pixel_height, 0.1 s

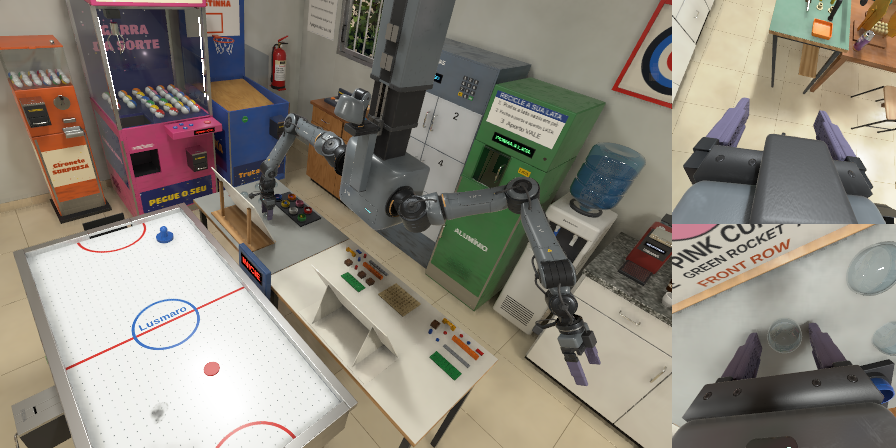R -226 1295 1766, 0 100 0, -51 0 86, 67. L 814 869 611, 48 71 -52, -74 0 -68, 94. Base. Camera 1322, 8 60 80, 99 -13 0

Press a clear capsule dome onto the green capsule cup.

R266214017500500500500 L586369453 B500500500
